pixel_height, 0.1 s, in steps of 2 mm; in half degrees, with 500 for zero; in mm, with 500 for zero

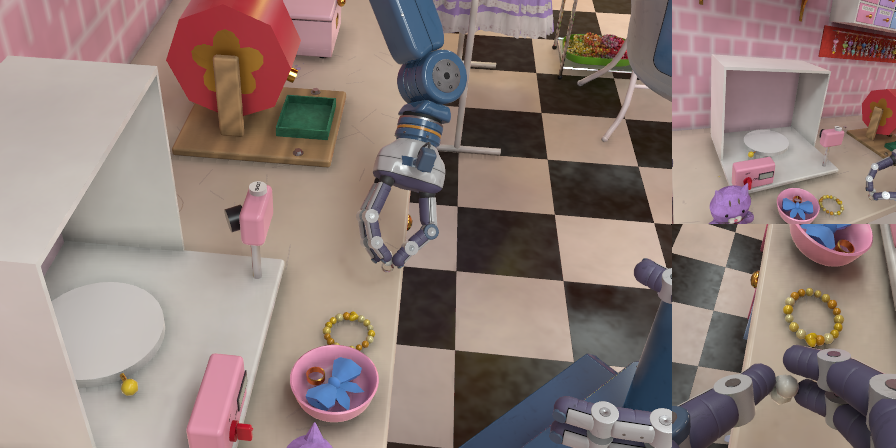R 75 689 773, -23 69 -68, -95 -32 0, 7, tips 0 -14 145, 12 8 145, -12 13 147. L 195 410 368, -82 6 57, 56 -9 82, 126, tips 0 75 145, 12 -74 147, -12 -74 147. Camera 1592, 0 64 77, 100 -1 0

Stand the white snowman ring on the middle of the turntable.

R388252452500500500493t500504499i500501501m500494498 L618343591
